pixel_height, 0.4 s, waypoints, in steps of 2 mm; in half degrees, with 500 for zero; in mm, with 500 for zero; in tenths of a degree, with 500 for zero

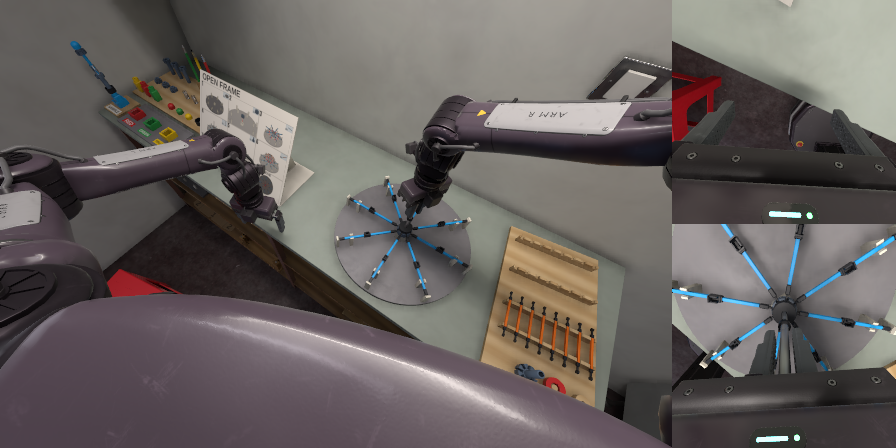R 207 563 370, 0 100 -1, 91 0 42, 18. L -219 656 386, 0 100 0, 96 0 -26, 110. Base. Camera 1484, 0 86 50, 100 0 0

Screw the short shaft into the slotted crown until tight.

R413210461500396500500 L262222414500500500500 B500500500
